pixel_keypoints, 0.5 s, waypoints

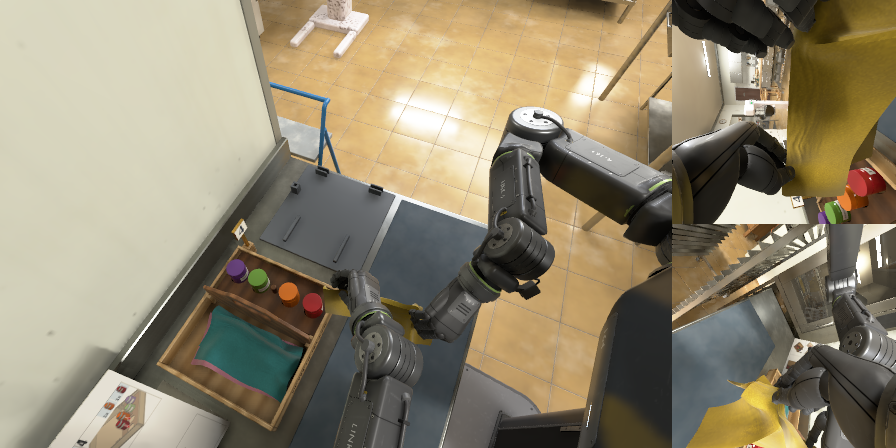R 155 172 594, -36 33 87, -48 74 -47, 0, tips 13 37 105, 18 46 107, 2 42 106, -11 38 103, -23 40 92. L 14 128 646, -57 14 81, -37 83 -41, 0, tips 13 -37 102, 17 -48 105, 4 -48 104, -10 -43 102, -24 -45 92. Base. Camera 857, -3 -52 -85

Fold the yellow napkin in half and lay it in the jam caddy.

R638638498t502521491i499485493m501493497r500500500l500500500 L550602499t501489495i500510496m499502499r500499500l500500500 B500500500
